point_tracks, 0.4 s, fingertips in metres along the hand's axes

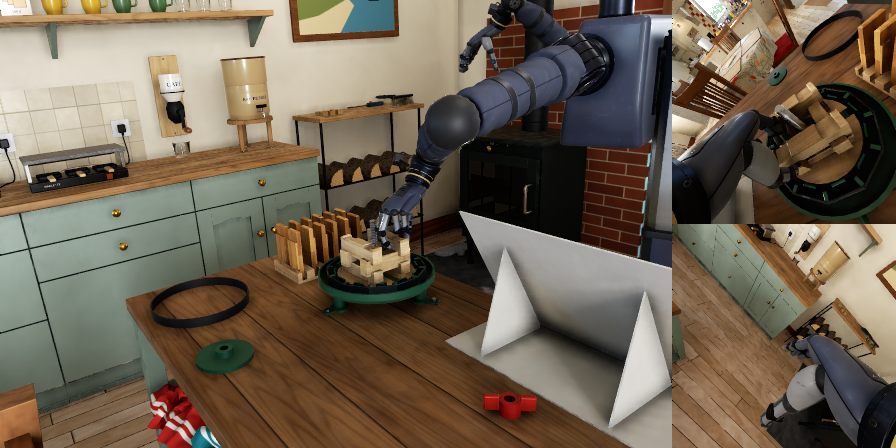R 468 -512 1725, 7 95 30, -75 -15 64, 96, tips 15 -12 123, 21 106 124, 4 106 125, -13 107 122, -28 104 102. L 142 38 1233, 8 96 28, 83 -22 52, 40, tips 15 -19 124, 24 -74 126, 7 -74 125, -10 -41 61, -22 -40 55. Base. Camera 560, -7 -95 -30
0: (478.1, 28.0, 1.688)
1: (494.6, 66.1, 1.687)
2: (461.8, 67.6, 1.762)
3 thumb: (0.015, -0.012, 0.123)
4 index: (0.021, 0.106, 0.124)
5 middle: (0.004, 0.106, 0.125)
6 ring: (-0.013, 0.107, 0.122)
7 little: (-0.028, 0.104, 0.102)
10: (393.5, 189.1, 1.200)
11: (405.5, 236.2, 1.248)
12: (386.0, 242.1, 1.217)
13 thumb: (0.015, -0.019, 0.124)
14 index: (0.024, -0.074, 0.126)
15 middle: (0.007, -0.074, 0.125)
16 ring: (-0.010, -0.041, 0.061)
17 little: (-0.022, -0.040, 0.055)
base: (0.000, 0.000, 0.000)

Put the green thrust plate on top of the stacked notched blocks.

0: (478.2, 28.0, 1.688)
1: (494.6, 66.1, 1.687)
2: (461.8, 67.6, 1.762)
10: (391.3, 170.7, 1.189)
11: (404.5, 218.9, 1.236)
12: (383.5, 224.3, 1.209)
13 thumb: (0.014, -0.019, 0.124)
14 index: (0.024, -0.075, 0.125)
16 ring: (-0.010, -0.040, 0.066)
17 little: (-0.021, -0.039, 0.059)
